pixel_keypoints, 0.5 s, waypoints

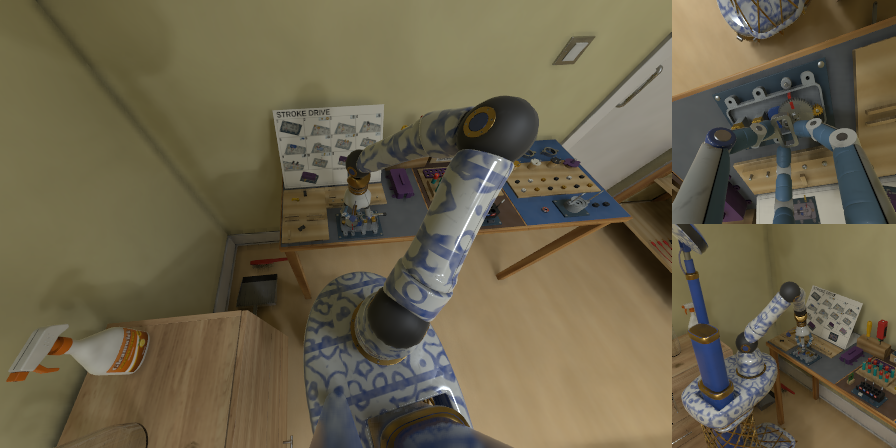R 75 -35 819, 5 51 86, -74 -56 37, 26, tips 0 -20 146, 17 10 146, -19 11 146. Base. Head -14 57. Camera 728, 0 -54 -84

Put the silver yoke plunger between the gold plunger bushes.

R519457512522490513516483507t500509496i487492494m513492494 B500500500 E499500
